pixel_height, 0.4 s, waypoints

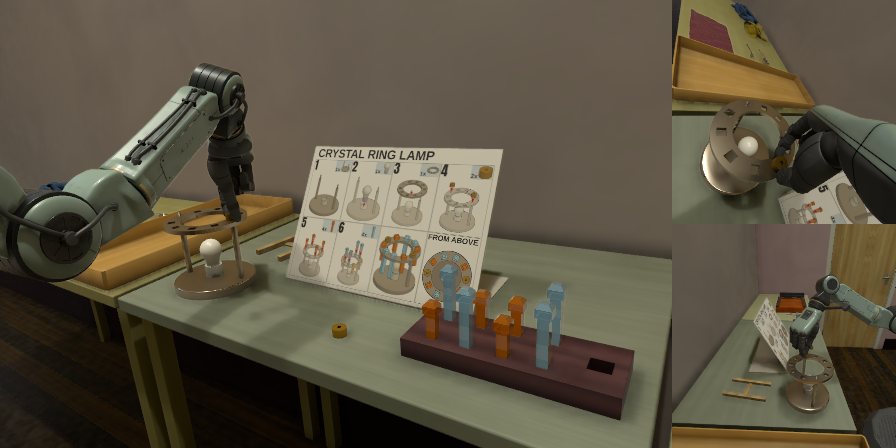R -226 237 919, 0 100 0, -14 0 99, 5, tips 10 39 148, 30 72 149, 9 54 84, -13 50 75. Base. Camera 397, -3 29 96, 100 9 0

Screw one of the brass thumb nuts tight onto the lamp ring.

R230210160500500500495t511503499i492498499m500500499r500500500 B500500500
